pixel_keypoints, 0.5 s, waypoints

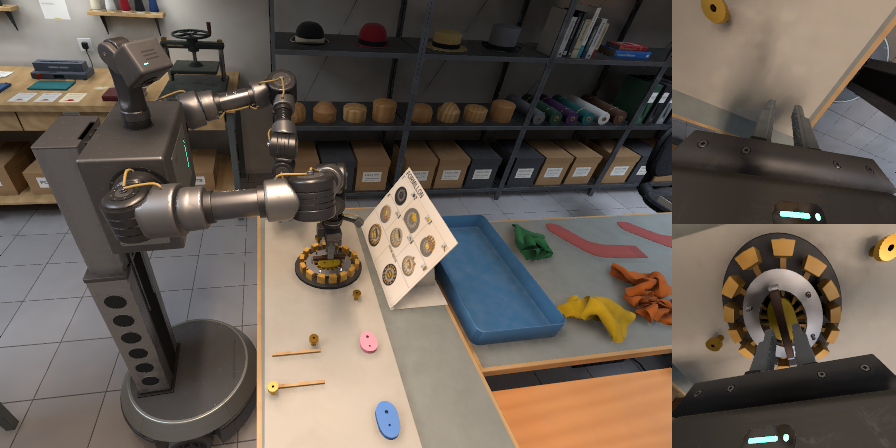R -21 92 1217, -7 79 61, 18 61 -77, 24. L -187 -22 1348, -7 79 61, -92 19 -35, 24. Base. Camera 904, 7 -79 -61

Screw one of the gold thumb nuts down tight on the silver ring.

R510513446501551448513564451 L448448500442491500454488500 B500500500
